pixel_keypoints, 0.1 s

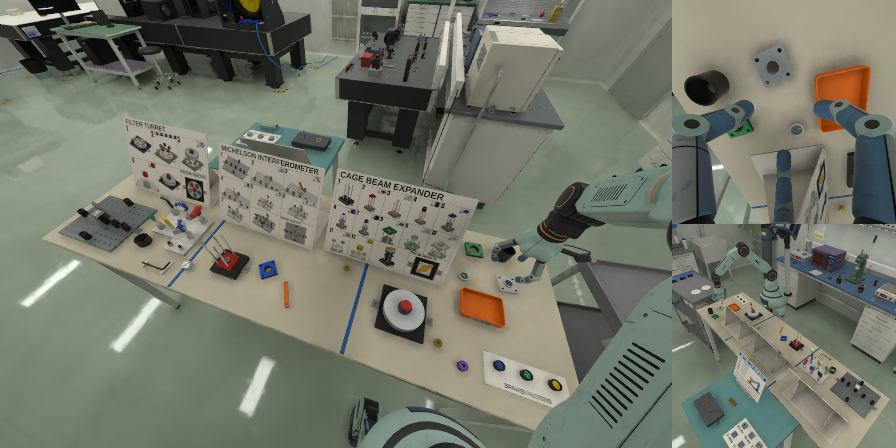R 517 118 655, 1 63 77, -88 37 -30, 71, tips 0 -44 147, 37 22 147, -38 22 146. Base. Camera 699, 0 -63 -78

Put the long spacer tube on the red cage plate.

R700509580683533570663553570t500500500i500501500m500501500 B500500500
